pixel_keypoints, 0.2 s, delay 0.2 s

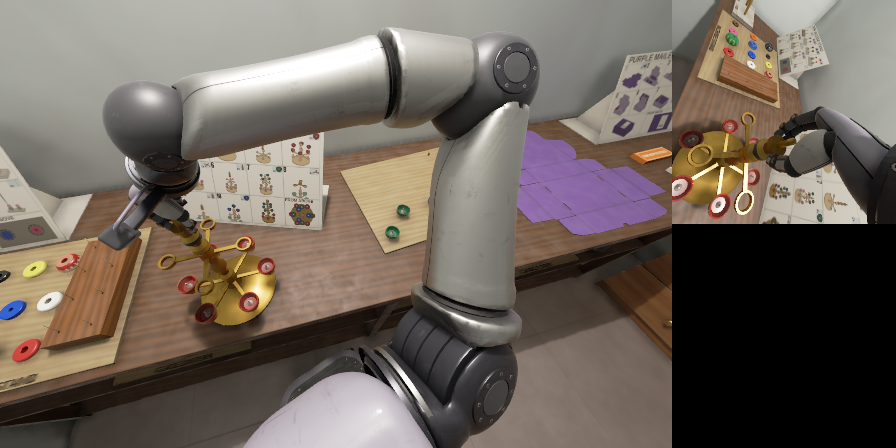R -242 3 351, 2 59 80, -92 -30 24, 21, tips 10 23 104, 20 56 105, 6 55 104, -8 34 51. Base. Head -31 54. Camera 557, 0 -59 -81

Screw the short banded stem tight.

R283410490341512487346491502t505516495i499493498m500493497r500500498 B500500500
